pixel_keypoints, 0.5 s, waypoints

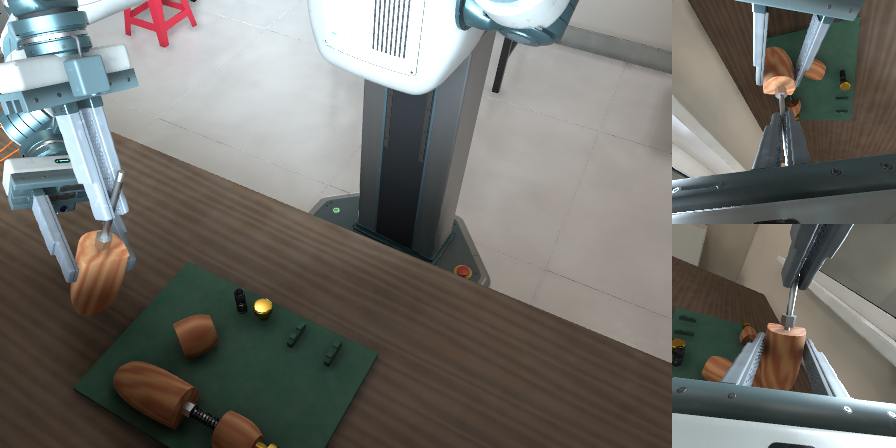R -286 48 709, 51 75 -42, -75 15 -65, 57. L -252 -20 652, 17 93 33, 56 -37 74, 8. Base. Camera 748, 1 -67 -74

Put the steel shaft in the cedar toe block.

R233450500291550496236565505 L240311500290462507259481491 B500500500
